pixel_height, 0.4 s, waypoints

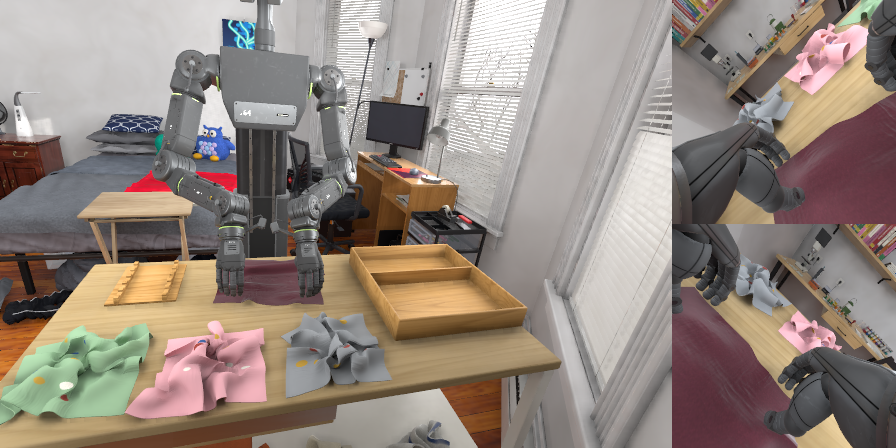R -205 469 716, -1 100 2, 25 2 -97, 36, tips 12 15 104, 18 63 105, 4 64 105, -10 64 102, -23 65 92. L -45 471 731, 0 100 2, -26 -2 97, 36, tips 13 -14 105, 18 -63 105, 3 -63 105, -11 -64 102, -23 -66 92. Base. Camera 499, 3 37 93, 100 -8 0

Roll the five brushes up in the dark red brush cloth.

R237287023500500500501t500501500i500500500m500500500r500500500l500501500 L301289022500500500499t500500500i499500500m500500500r500500500l500500500 B500500500
